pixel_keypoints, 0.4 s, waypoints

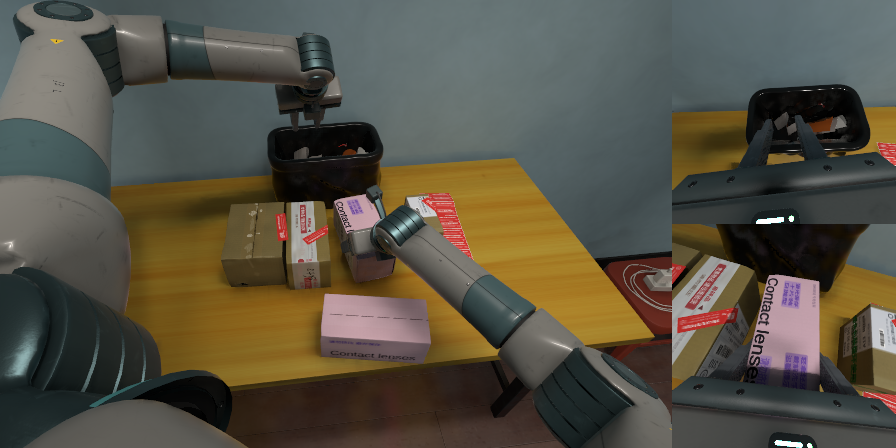R 70 47 875, -16 13 98, 97 -19 18, 93. L -73 -243 880, -12 13 98, 97 -18 14, 42. Camera 706, 0 -70 -71

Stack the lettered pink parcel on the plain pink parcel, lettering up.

R550467383510491395553476401 L471314499482346499457351499
